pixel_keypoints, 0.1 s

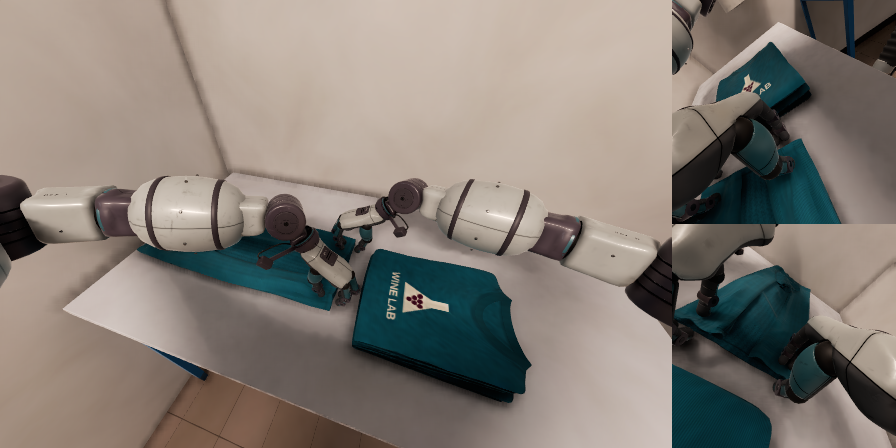R 45 69 714, -9 71 69, -95 -27 15, 30, tips 22 33 153, 30 83 154, 6 83 154. L -14 186 589, -5 72 69, -95 -24 19, 31, tips 21 -32 153, 30 -84 155, 6 -84 155. Base. Head 9 43. Camera 561, 0 -73 -68

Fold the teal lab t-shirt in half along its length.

R519492504518535505507529503t500500500m500499500 L495565504483599505504610502t500500500 B500500500 E500500
